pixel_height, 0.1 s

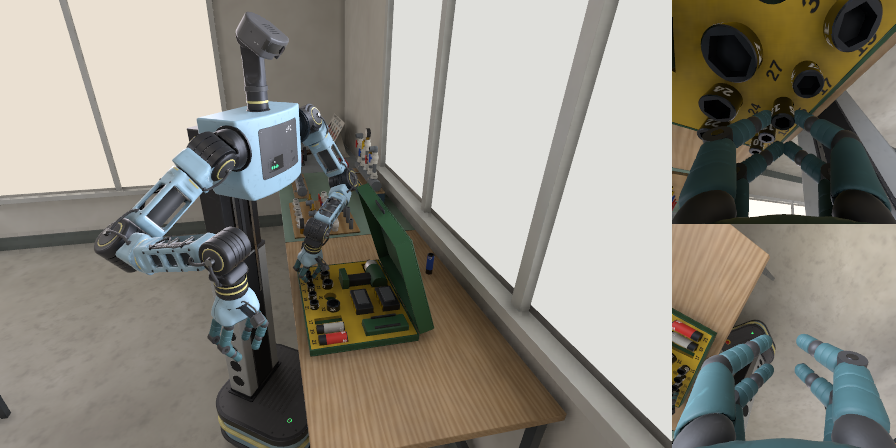R -196 547 548, 0 100 0, -70 0 -71, 24, tips 18 -20 131, 19 21 131, -19 20 131, -19 -20 131. L -114 755 1098, -21 95 25, -76 0 -65, 18, tips 19 16 131, 19 -18 131, -19 -6 127, -19 6 128. Base. Camera 812, 0 45 89, 100 1 0

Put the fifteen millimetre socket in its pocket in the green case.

R241343266500500500499i500500500m500500500r500500500 L306273057500500500501t499501500i500498500m500499500r500502500 B500500500
